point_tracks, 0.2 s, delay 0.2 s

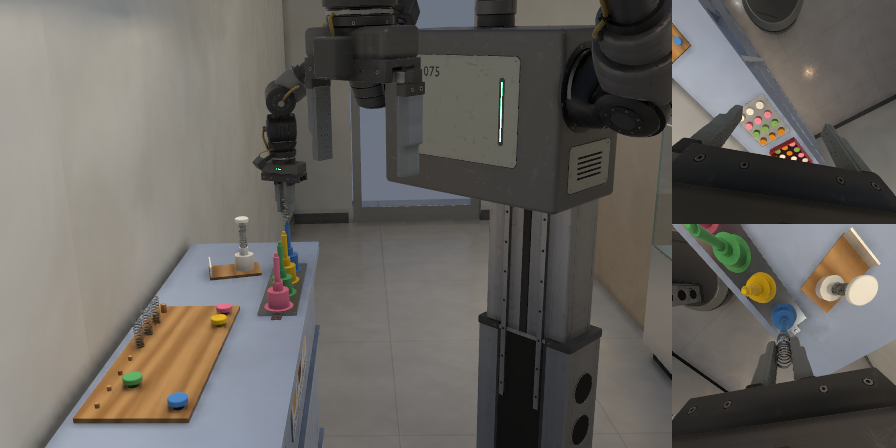R -131 -43 1881, 3 96 28, -89 -10 44, 19. L 26 -67 702, 3 96 28, 66 19 -73, 110. Base. Camera 657, -3 -96 -28
0: (282.3, 161.1, 1.847)
1: (291.3, 207.1, 1.872)
2: (278.4, 205.8, 1.889)
10: (358.7, 26.3, 0.669)
11: (410.8, 162.6, 0.655)
12: (318.4, 146.5, 0.750)
base: (0.000, 0.000, 0.000)

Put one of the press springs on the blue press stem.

0: (282.7, 165.8, 1.851)
1: (290.7, 211.5, 1.877)
2: (279.7, 210.4, 1.892)
10: (359.7, 26.1, 0.669)
11: (411.7, 162.4, 0.655)
12: (319.2, 146.3, 0.749)
base: (0.000, 0.000, -0.001)
